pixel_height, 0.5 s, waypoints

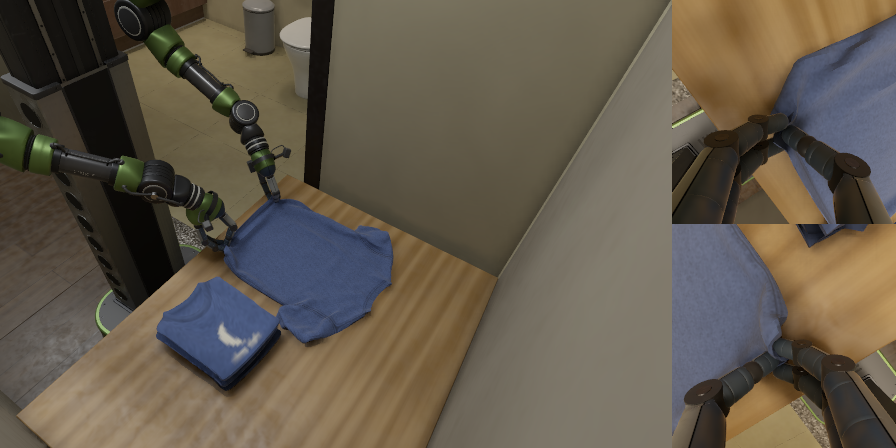R -218 865 706, 25 95 -16, -89 17 -43, 0, tips 0 -13 143, 12 -2 146, -12 -4 143. L -100 867 898, 26 95 -16, 42 -26 -87, 0, tips 0 7 145, 12 -5 147, -12 -3 146. Base. Camera 903, 7 73 68, 100 -9 0

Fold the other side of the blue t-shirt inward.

R221246036501500501501t500514494i500487493m500494496 L275197035501500501500t500480489i500516492m500514493 B502500500
